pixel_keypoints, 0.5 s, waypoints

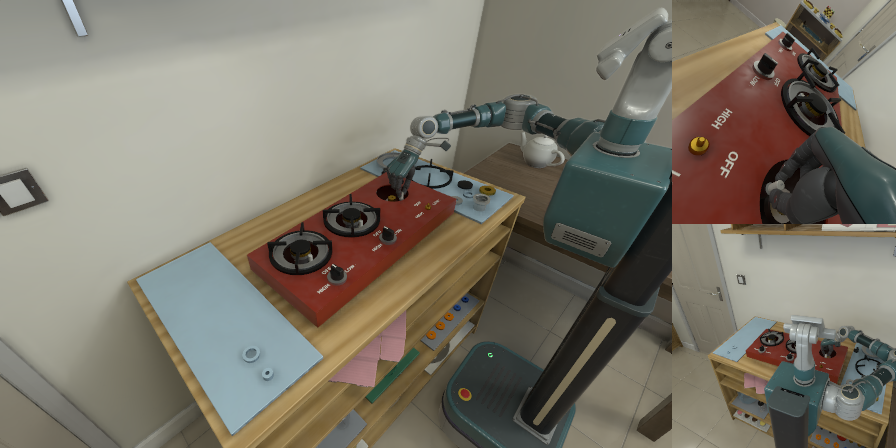R 222 -106 1139, 4 80 60, -76 42 -50, 1, tips 15 34 124, 16 56 126, 7 45 62, -10 42 56, -22 41 51. Base. Camera 1558, -4 -79 -61

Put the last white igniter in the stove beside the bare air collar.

R567405502565452499563454503t501502499i501497499m500499501r500500500l501499500 B500500500
